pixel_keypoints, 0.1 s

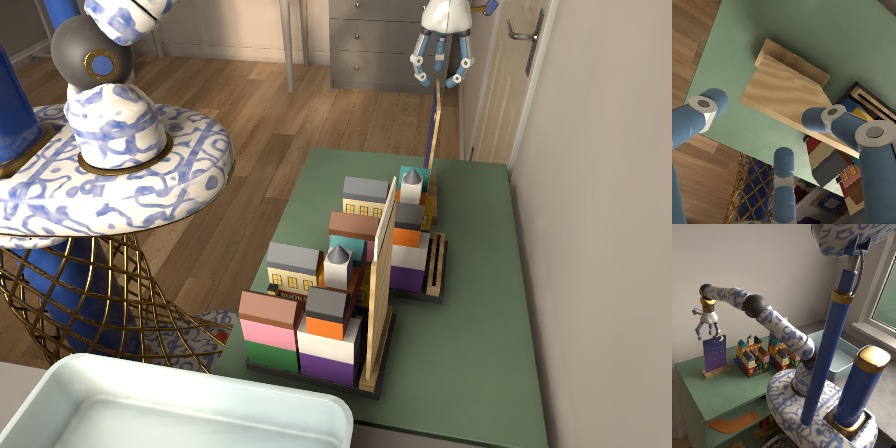R 196 -280 898, 1 76 64, -15 64 -75, 54, tips 0 -56 147, 21 12 146, -22 12 147. Base. Camera 649, -1 -76 -65

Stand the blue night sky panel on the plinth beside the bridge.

R609184504600271506600296501t500500500i499499500m501499500 B500500500
